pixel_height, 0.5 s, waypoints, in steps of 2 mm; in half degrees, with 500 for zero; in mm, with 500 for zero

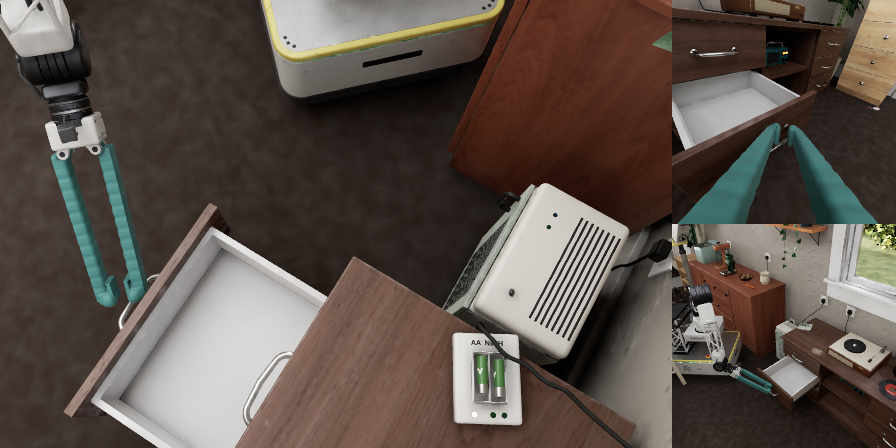R -372 1126 194, 15 57 -81, -98 0 -18, 18. Camera 1486, 1 96 27, 100 -1 0

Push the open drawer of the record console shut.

R156311180
